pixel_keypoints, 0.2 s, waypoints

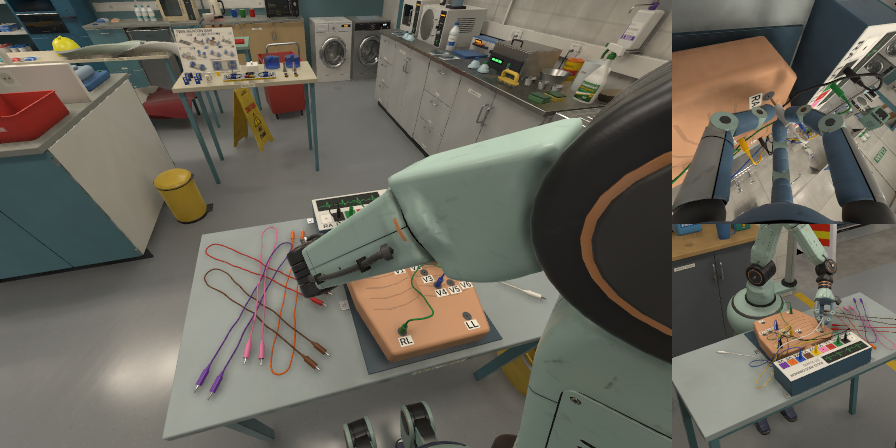R 54 57 617, 33 -3 94, 7 -100 -6, 11, tips 0 -20 147, 10 3 146, -11 0 145. Base. Head -13 46. Camera 587, 0 -70 -72

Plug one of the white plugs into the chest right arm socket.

R507543505521539504522527505t500500500i485497492m515500492 B500500500 E500500
